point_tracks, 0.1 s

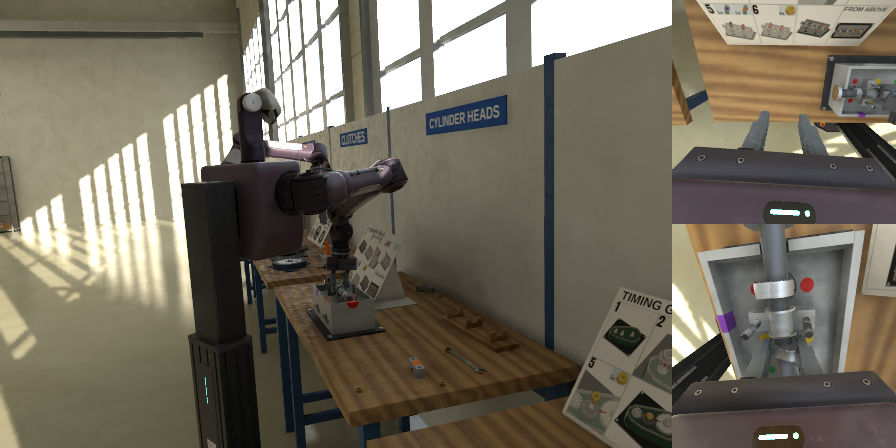R 11 234 1738, -4 99 10, 96 1 27, 32. L -52 -12 1980, 6 99 14, 19 12 -97, 38. Base. Camera 579, -6 -99 -13
0: (339.5, 255.2, 1.725)
1: (331.3, 288.4, 1.731)
2: (345.0, 288.0, 1.745)
10: (320.3, 190.9, 1.963)
11: (323.4, 220.9, 1.952)
12: (321.1, 219.2, 2.008)
base: (0.000, 0.000, 0.000)

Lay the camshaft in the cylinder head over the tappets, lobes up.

0: (339.5, 255.1, 1.726)
1: (329.4, 288.3, 1.729)
2: (346.9, 287.8, 1.746)
10: (320.4, 190.9, 1.964)
11: (323.4, 221.0, 1.952)
12: (321.1, 219.3, 2.008)
